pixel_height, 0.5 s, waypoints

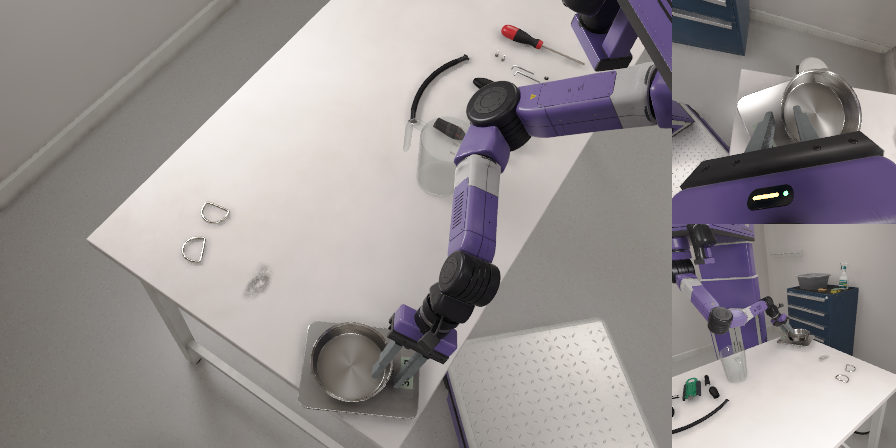R 108 1133 351, -44 83 -34, -89 -34 31, 33. Camera 1187, 1 86 51, 100 -1 0

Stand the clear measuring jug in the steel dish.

R392364081500501500500
